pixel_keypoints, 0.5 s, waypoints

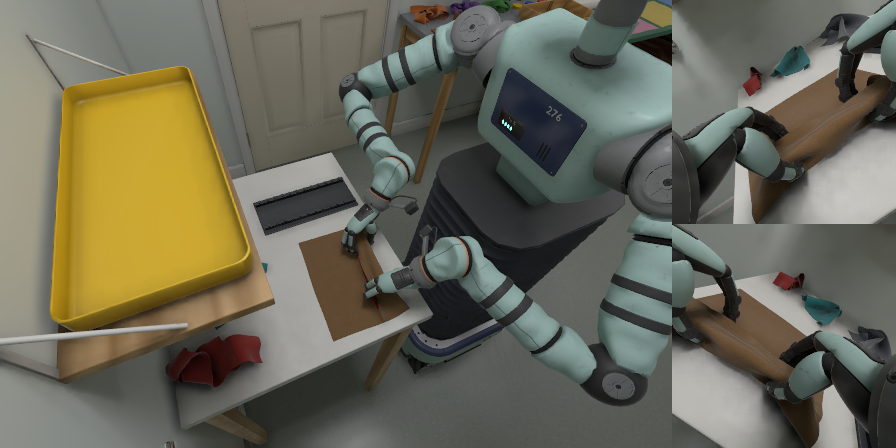R 61 59 819, 9 78 61, -91 31 -26, 20, tips 13 22 104, 18 55 105, 4 55 105. L 98 142 760, -20 37 91, 91 -27 31, 38, tips 13 -15 104, 18 -64 105, 3 -67 105. Base. Camera 709, 3 -59 -80

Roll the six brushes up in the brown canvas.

R521475500532530501515540499t500499500i500501500m500502500 L561574499554585499535595505t500494500i500508500m501503500
